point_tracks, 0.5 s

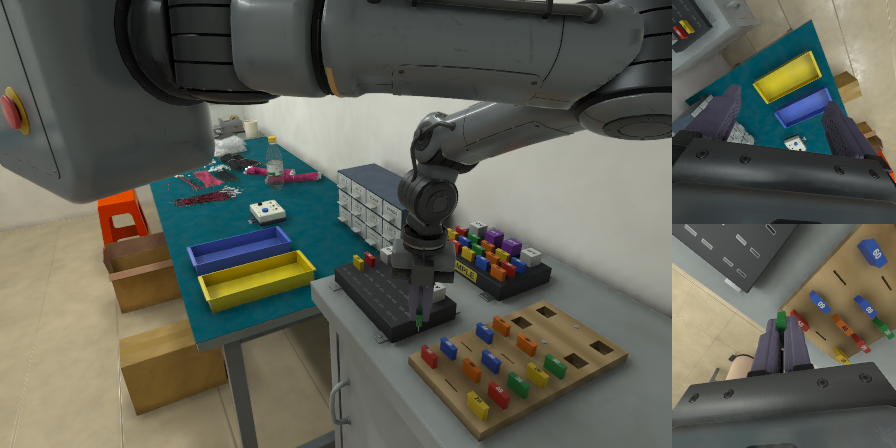R 140 145 709, 3 90 43, 98 5 -19, 9. L -248 -266 874, 3 90 44, -97 -7 23, 94. Base. Camera 550, -3 -90 -44
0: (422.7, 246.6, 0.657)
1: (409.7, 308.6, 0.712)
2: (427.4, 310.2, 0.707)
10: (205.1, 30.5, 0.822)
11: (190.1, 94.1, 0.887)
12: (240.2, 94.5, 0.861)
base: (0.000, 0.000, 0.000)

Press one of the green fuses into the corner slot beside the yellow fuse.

0: (387.4, 220.2, 0.738)
1: (383.4, 275.5, 0.799)
2: (388.6, 280.9, 0.782)
10: (204.9, 30.6, 0.822)
11: (190.1, 94.3, 0.887)
12: (240.1, 94.5, 0.862)
